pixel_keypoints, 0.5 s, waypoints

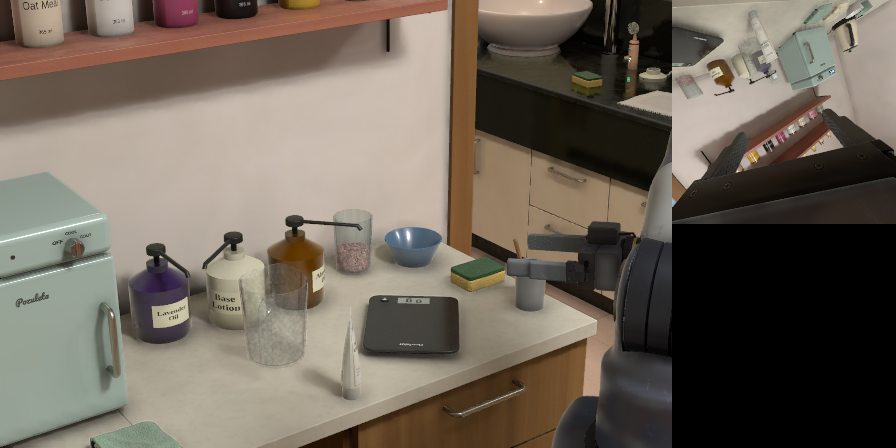R 245 39 1427, -93 -6 37, -38 25 -89, 109. Camera 827, -2 -93 -37

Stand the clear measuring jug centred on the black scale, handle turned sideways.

R703447494632451494612505534
